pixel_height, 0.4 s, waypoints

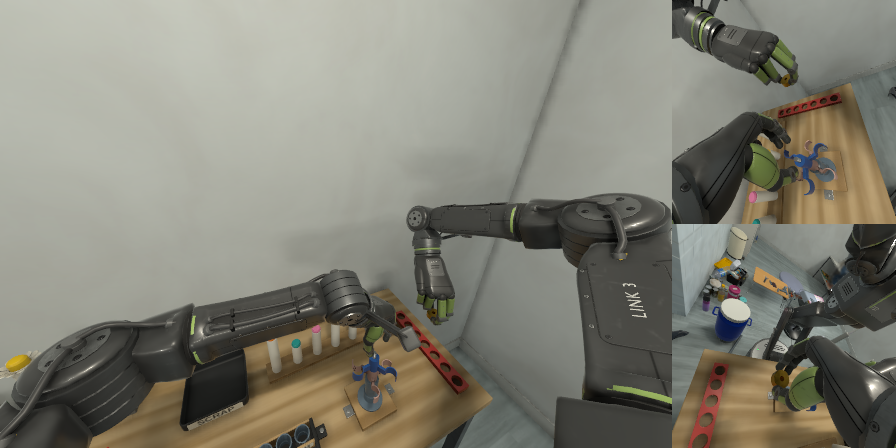R 236 426 395, 2 100 0, 2 -1 -100, 22, tips 14 29 124, 24 65 125, 6 66 125, -10 43 56, -22 42 51. L 87 442 324, 0 100 -1, -65 -1 -76, 36, tips 15 -21 124, 24 -72 125, 6 -73 125, -10 -40 66, -21 -39 60. Base. Camera 670, 0 44 90, 100 0 0

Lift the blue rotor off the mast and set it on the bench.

R442307243500521500485t502520494i498491497m500488495r500499500l501500500 L376342228500500500501t500500500i500500500m501500500r500499500l500500500 B500500500
